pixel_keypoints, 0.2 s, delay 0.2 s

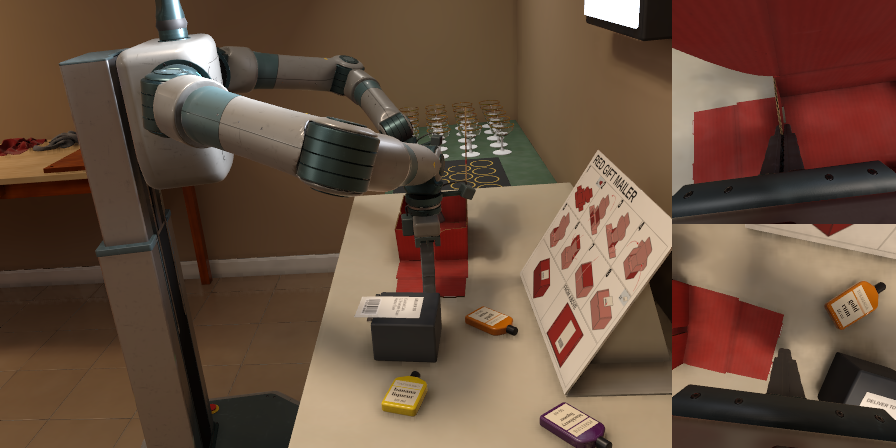R 187 129 1294, 11 93 36, -7 37 -93, 0. L 271 -17 1688, 46 85 25, -18 37 -91, 2. Base. Camera 632, -11 -93 -36

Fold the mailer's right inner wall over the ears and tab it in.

R589524509592602508593609508 L582435502601496504602492500 B500500500
